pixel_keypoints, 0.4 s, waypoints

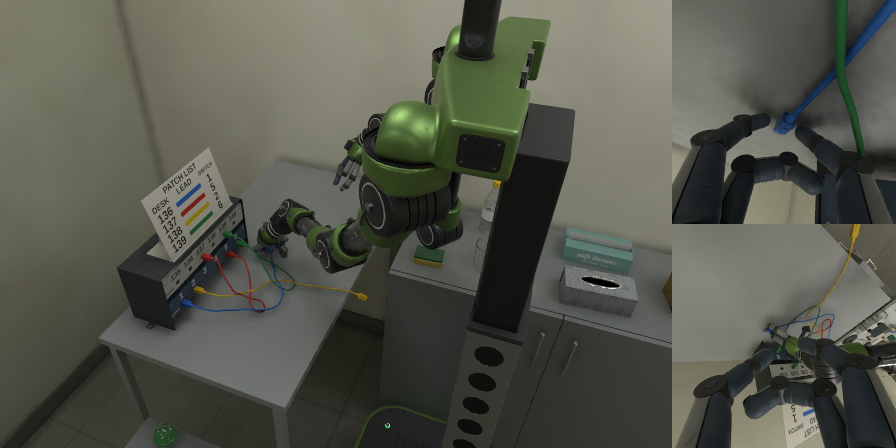R 9 -131 1609, -52 83 21, 23 37 -90, 4, tips 0 -21 146, 12 23 146, -12 -22 97. L -220 72 1698, -15 32 93, -87 41 -28, 5, tips 0 21 145, 12 -23 146, -12 22 97. Base. Camera 1998, 0 -80 -60

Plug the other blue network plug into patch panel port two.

R522388500501436497503438503t500499500i500500500m500500500 L435516501432533501436531500t500493500i500520493m500500501 B500500500
